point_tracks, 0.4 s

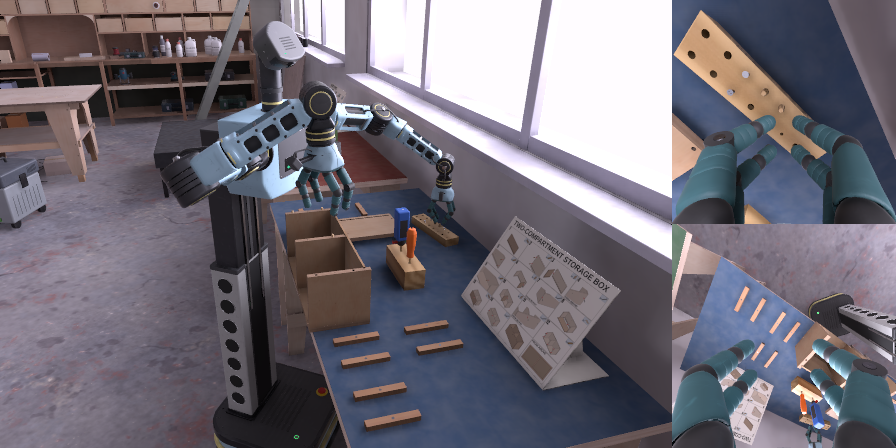R -22 -46 1060, 7 90 44, -75 -24 61, 60, tips 19 -38 131, 19 38 131, -19 38 131, -19 -39 131. L 408 -23 1916, 1 90 43, 94 15 -32, 16, tips 19 16 131, 19 -16 131, -19 -16 131, -19 16 131. Base. Camera 1735, -1 -90 -43
0: (320.6, 148.3, 1.007)
1: (338.9, 205.9, 1.035)
2: (311.7, 197.9, 1.084)
3: (0.019, -0.038, 0.131)
4: (0.019, 0.038, 0.131)
5: (-0.019, 0.038, 0.131)
6: (-0.019, -0.039, 0.131)
10: (442.2, 188.5, 1.864)
11: (444.2, 217.9, 1.910)
12: (434.9, 216.5, 1.922)
13: (0.019, 0.016, 0.131)
14: (0.019, -0.016, 0.131)
15: (-0.019, -0.016, 0.131)
16: (-0.019, 0.016, 0.131)
base: (0.000, 0.000, 0.000)

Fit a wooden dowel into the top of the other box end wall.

0: (319.3, 147.3, 1.009)
1: (337.8, 204.8, 1.037)
2: (310.7, 197.0, 1.085)
10: (441.8, 188.2, 1.866)
11: (443.9, 217.6, 1.911)
12: (434.4, 216.3, 1.923)
14: (0.019, -0.017, 0.132)
16: (-0.019, 0.016, 0.132)
